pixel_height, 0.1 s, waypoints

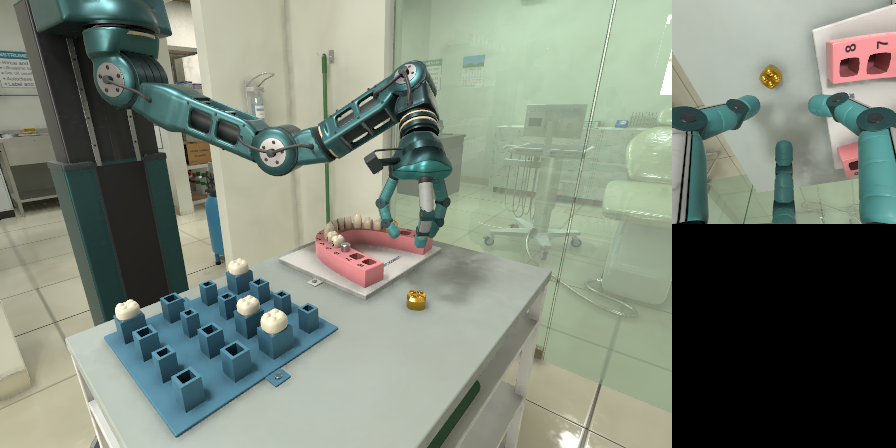R 127 203 547, -1 100 -5, -2 5 100, 51, tips 0 -34 152, 30 17 153, -29 17 153. Base. Camera 321, -1 32 95, 100 2 0

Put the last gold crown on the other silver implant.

R416265067498514499501t500500500i500500500m500500500 B500500500
